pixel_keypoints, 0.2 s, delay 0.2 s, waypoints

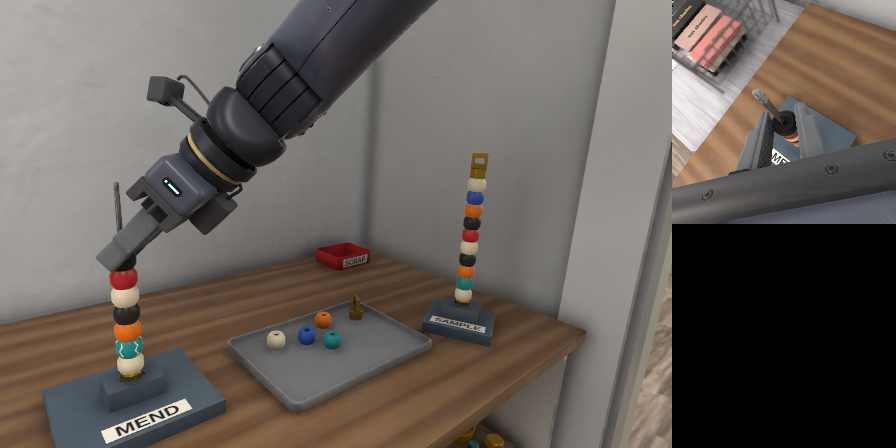R -209 26 418, -74 65 19, 3 -24 97, 24. Base. Camera 314, 4 -97 -24

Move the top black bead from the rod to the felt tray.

R369349475273484484294472470 B500500500
